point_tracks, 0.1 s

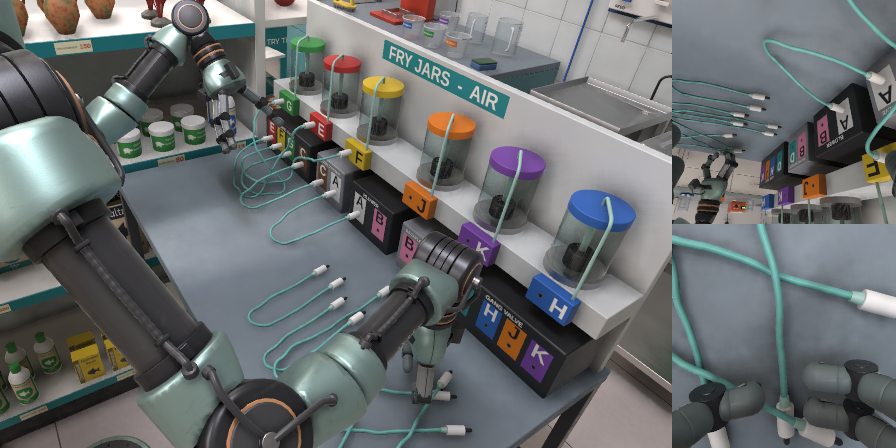R 120 240 758, -7 80 59, 6 -59 80, 21, tips 0 -19 129, 12 19 130, -12 19 130. L -163 -184 990, 49 85 16, 56 -45 69, 126, tips 0 75 146, 12 -74 146, -12 -74 147. Base. Camera 1516, 7 -80 -59
0: (428.4, 327.2, 0.687)
1: (414.8, 391.8, 0.742)
2: (413.0, 369.3, 0.775)
3: (0.000, -0.019, 0.129)
4: (0.012, 0.019, 0.130)
5: (-0.012, 0.019, 0.130)
10: (221.1, 76.3, 0.970)
11: (276.5, 119.3, 1.040)
12: (227.0, 143.2, 0.939)
13: (0.000, 0.075, 0.146)
14: (0.012, -0.074, 0.146)
15: (-0.012, -0.074, 0.147)
base: (0.000, 0.000, 0.000)

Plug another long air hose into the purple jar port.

0: (424.5, 337.2, 0.698)
1: (410.8, 397.3, 0.757)
2: (409.5, 378.9, 0.784)
3: (0.000, -0.014, 0.127)
4: (0.012, 0.014, 0.129)
5: (-0.012, 0.014, 0.129)
13: (0.000, 0.076, 0.146)
14: (0.012, -0.074, 0.147)
